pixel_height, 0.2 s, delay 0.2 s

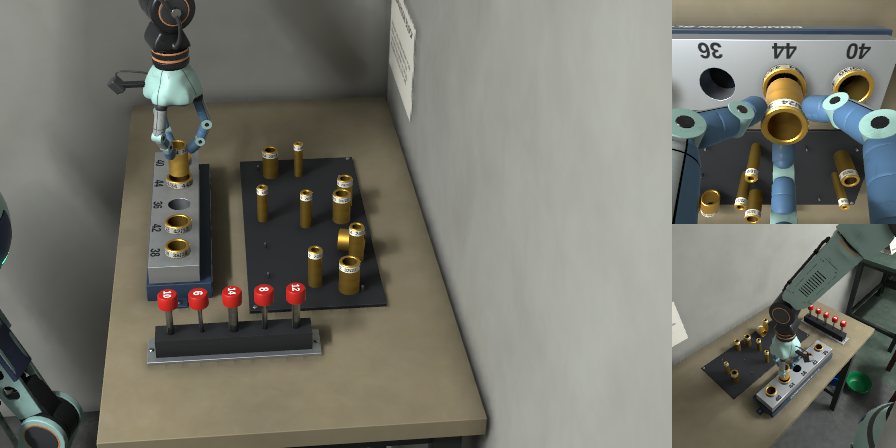R -254 902 1642, 0 100 0, 40 0 92, 29, tips 0 -22 146, 20 12 146, -19 11 146. Base. Camera 1028, 1 54 84, 100 -1 0

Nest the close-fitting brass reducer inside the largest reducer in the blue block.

R176147122500500500485t500510496i488494495m510493495 B500500500
